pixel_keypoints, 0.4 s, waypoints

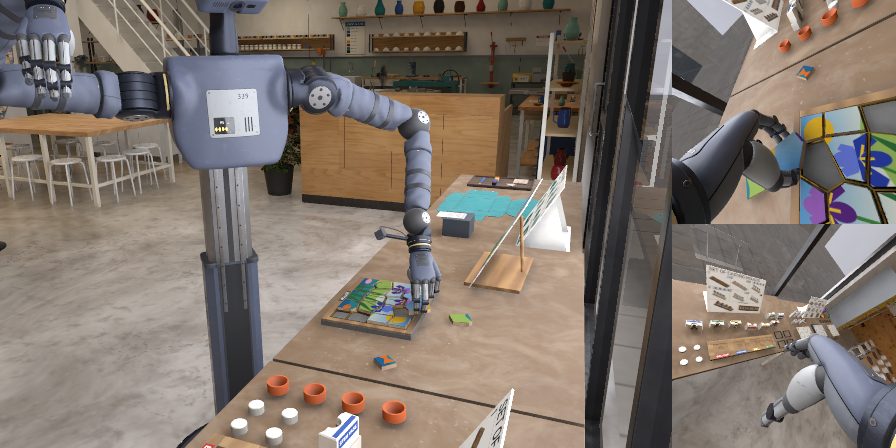R -445 -221 934, 1 96 29, 35 27 -90, 96, tips 15 -12 123, 21 106 124, 4 106 125, -13 107 122, -28 104 102. L 212 211 1484, 2 95 30, -7 -29 95, 48, tips 15 -13 124, 24 -77 126, 7 -76 125, -10 -42 58, -22 -41 52. Camera 696, -1 -96 -29

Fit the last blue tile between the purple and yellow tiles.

R218182500 L574544526576601519569612532t500493499i500505499m500502499r500500500l501501501
